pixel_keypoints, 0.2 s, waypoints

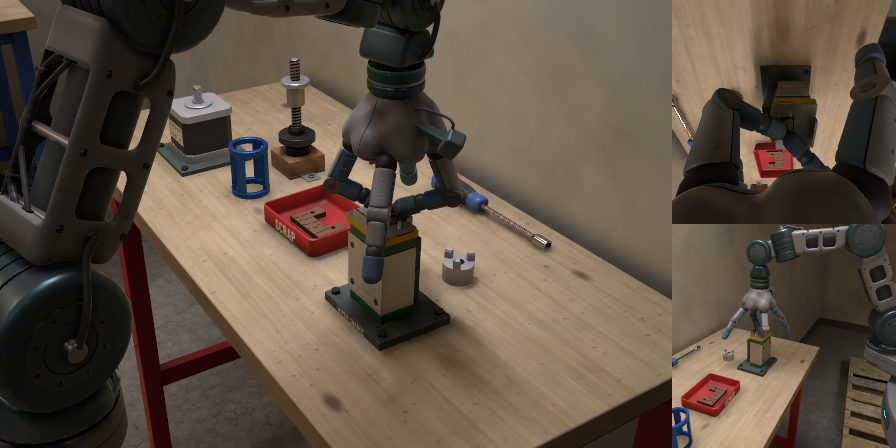R 63 0 919, 1 87 50, -97 -11 22, 2, tips 0 -10 127, 111 0 148, 0 11 127, -111 0 148. Camera 1396, -1 -87 -50

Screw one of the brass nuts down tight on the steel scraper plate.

R558348498562497498547494497t500502498i493500504m500498498r507500504
